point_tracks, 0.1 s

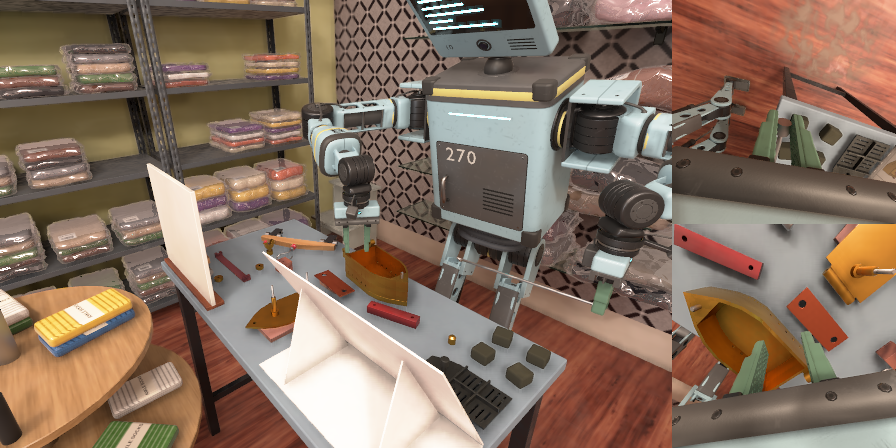R 55 60 1009, 3 91 41, -100 5 -5, 40. L 511 156 740, 3 92 40, -69 31 -65, 15. Base. Camera 609, -3 -91 -40
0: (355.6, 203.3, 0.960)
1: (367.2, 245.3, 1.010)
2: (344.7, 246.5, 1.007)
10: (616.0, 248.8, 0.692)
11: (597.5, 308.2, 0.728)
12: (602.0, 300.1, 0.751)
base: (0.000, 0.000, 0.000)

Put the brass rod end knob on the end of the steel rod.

10: (616.3, 248.6, 0.692)
11: (598.5, 306.2, 0.733)
12: (601.0, 301.6, 0.746)
base: (0.000, 0.000, 0.006)
